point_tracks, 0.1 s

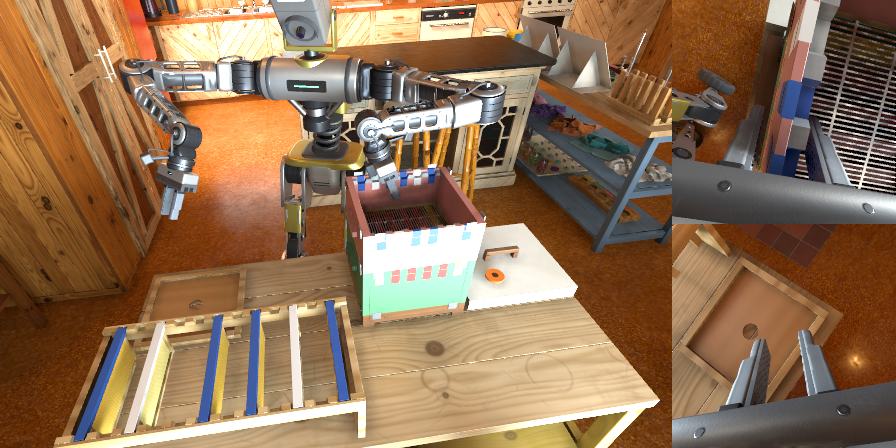R -443 -30 997, -29 94 17, -81 -34 48, 28. L 156 -90 1019, 38 70 61, 13 61 -78, 36. Base. Camera 821, -4 -79 -62
0: (178.2, 168.0, 0.976)
1: (174.0, 214.5, 0.986)
2: (163.3, 208.8, 1.009)
10: (378.7, 154.3, 0.946)
11: (395.1, 195.6, 0.997)
12: (389.9, 184.5, 1.041)
base: (0.000, 0.000, 0.000)

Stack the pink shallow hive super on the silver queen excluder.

0: (178.3, 168.2, 0.976)
1: (174.0, 214.7, 0.986)
2: (163.4, 208.9, 1.009)
10: (378.6, 154.3, 0.947)
11: (395.2, 195.6, 0.997)
12: (390.0, 184.7, 1.041)
